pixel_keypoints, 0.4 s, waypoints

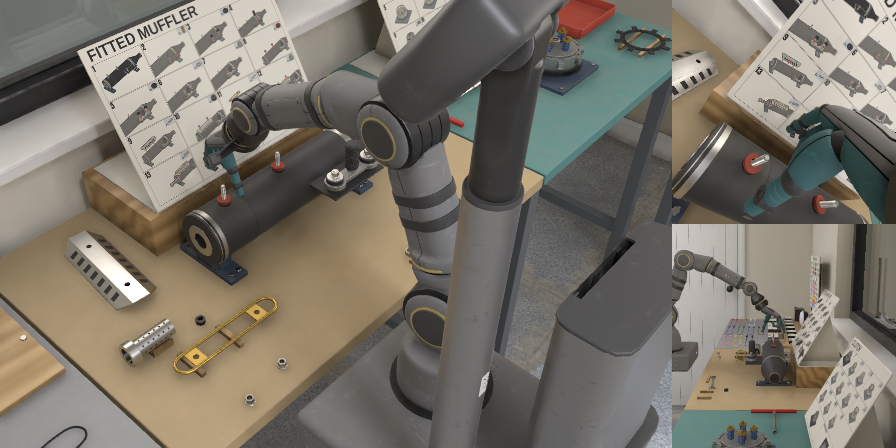R -190 -78 1375, 0 75 66, -61 -52 60, 61, tips 13 -11 103, 13 89 104, 5 37 62. Base. Camera 1828, 0 -75 -66

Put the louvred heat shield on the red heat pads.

R380332493396439492375405492t500503501i500492502m500500500 B500500500
